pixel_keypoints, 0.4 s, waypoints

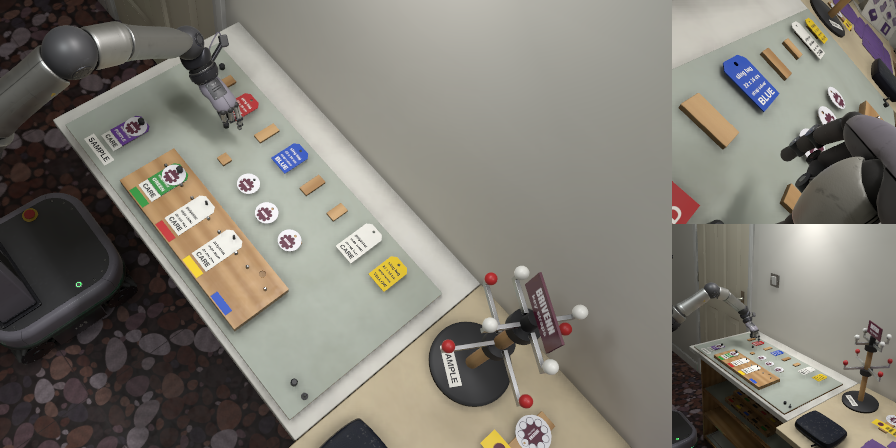R -249 -256 1452, -3 38 92, 63 72 -28, 43, tips 12 1 104, 12 77 105, 6 37 62, -8 34 55. Base. Camera 1314, 11 -41 -90

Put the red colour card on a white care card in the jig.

R398263536398296532412319534t500501500i500499500m500500499r500500500 B500500500
